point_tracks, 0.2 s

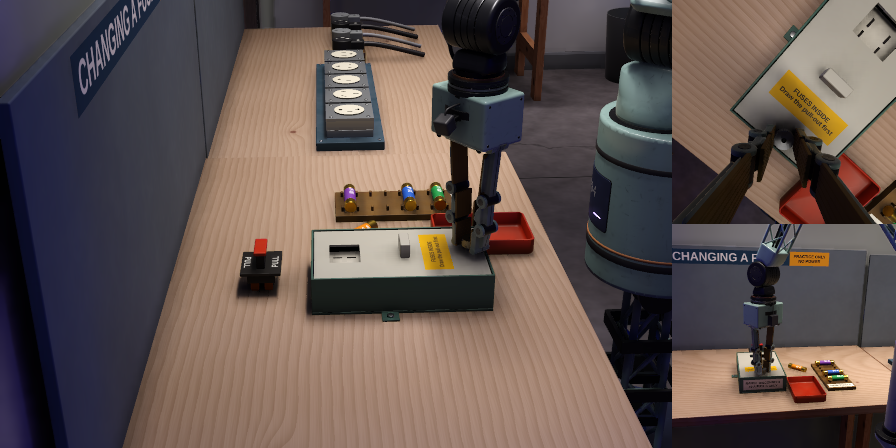R 214 15 1508, 2 90 43, -58 -34 74, 32. Camera 756, -2 -90 -43
0: (473.2, 162.1, 1.456)
1: (481.2, 238.3, 1.488)
2: (458.9, 226.9, 1.527)

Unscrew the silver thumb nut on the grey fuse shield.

0: (473.5, 159.5, 1.454)
1: (482.9, 236.5, 1.484)
2: (457.7, 223.8, 1.527)
